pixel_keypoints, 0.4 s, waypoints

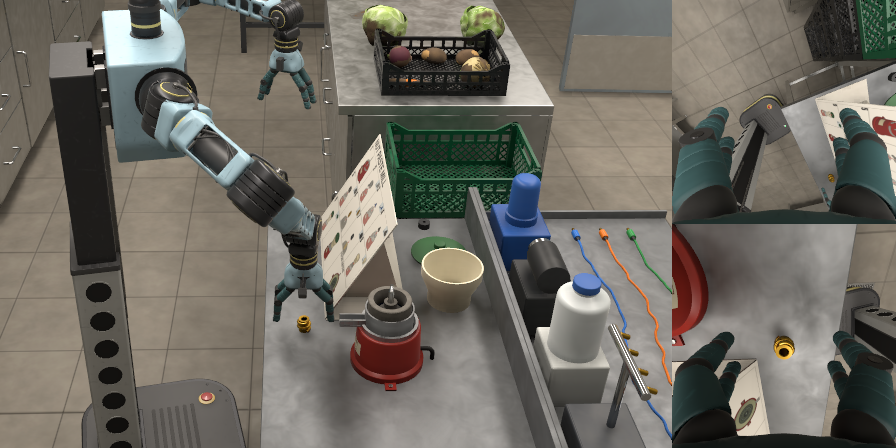R -72 193 1934, -2 83 55, -100 -1 -2, 103, tips 19 -60 131, 19 59 131, -19 59 131, -19 -59 131. L -128 -331 2270, -2 83 55, 93 22 -29, 112, tips 19 66 131, 19 -66 131, -19 -66 131, -19 66 131. Base. Camera 1292, 2 -84 -55

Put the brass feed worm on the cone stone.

R467571504492638504442636504t500506500i500496500m500495500r500505500 L450245500473316500427303500 B500500500
